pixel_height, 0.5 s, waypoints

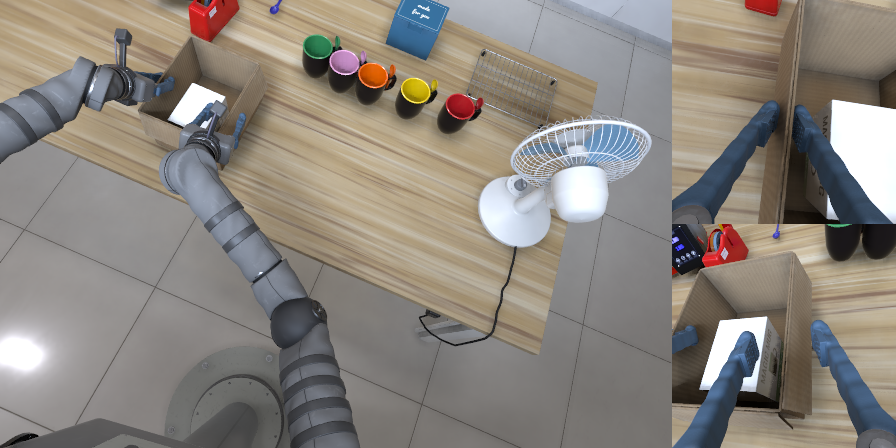R -156 816 523, 11 55 83, 97 13 -21, 56. L -321 873 646, 26 74 62, 92 0 -38, 11. Camera 1000, 11 94 32, 99 -12 0

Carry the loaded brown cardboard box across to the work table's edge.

R228127129500498500500 L163081128500500499489
